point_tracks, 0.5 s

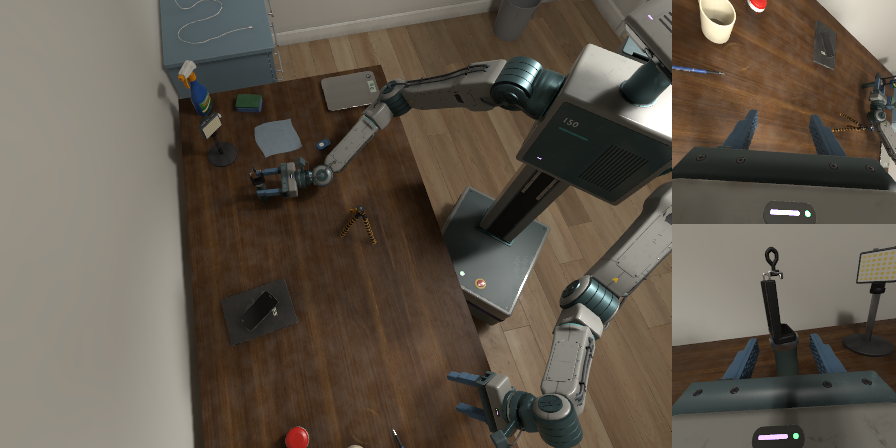R -253 -136 1340, -99 12 -4, -12 -90 42, 65. L 270 371 881, -60 9 80, -30 -95 -11, 66. Camera 1264, -1 -41 -91
0: (295.0, 178.3, 1.345)
1: (259.9, 193.4, 1.322)
2: (258.7, 171.4, 1.357)
10: (508.9, 406.1, 0.786)
11: (452.4, 373.6, 0.877)
12: (462.7, 408.9, 0.886)

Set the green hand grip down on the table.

0: (305.7, 175.7, 1.340)
1: (270.6, 190.8, 1.318)
2: (269.2, 168.9, 1.353)
10: (509.1, 405.9, 0.786)
11: (452.5, 373.5, 0.876)
12: (462.7, 408.8, 0.886)
